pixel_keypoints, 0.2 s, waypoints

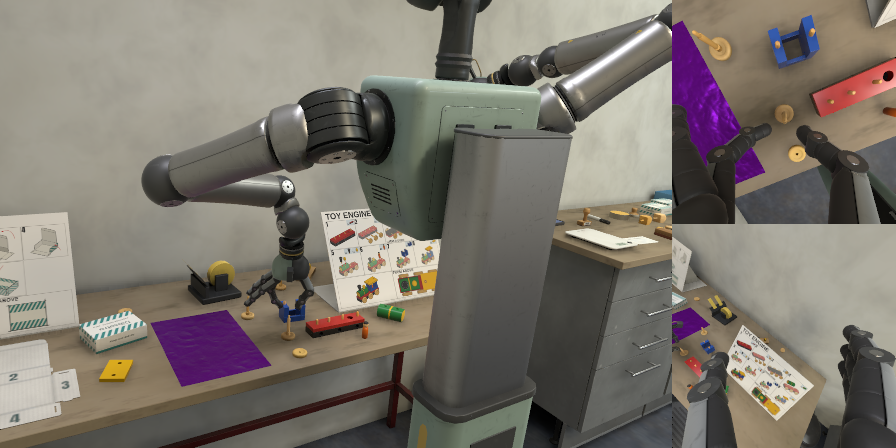R 298 -322 1451, -76 27 59, 37 -56 74, 126, tips 0 -75 145, 23 74 147, 0 74 147, -23 74 147. L -119 201 1324, -8 88 47, 100 6 6, 28, tips 0 24 145, 23 -102 129, 0 -22 147, -23 -102 129. Base. Camera 669, 7 -96 -28

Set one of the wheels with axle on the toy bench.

R645299500599343500611312500 L453577508460635507444634507t500497500i500499500m500505500r500499500 B500500500
